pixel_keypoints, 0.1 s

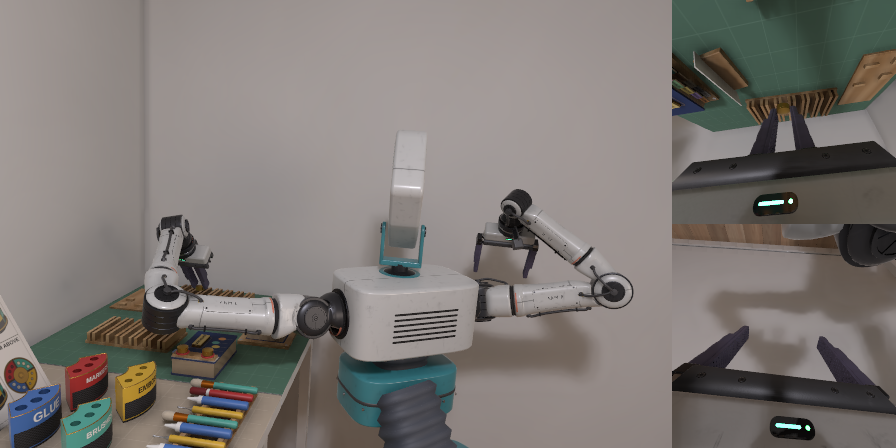R 484 135 1448, 7 72 69, -97 -11 21, 128. L -403 176 1460, 5 64 76, -98 -10 14, 23. Base. Camera 561, 6 -98 -17

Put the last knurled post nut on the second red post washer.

R669524500 L359554489374591485380593484 B500500500
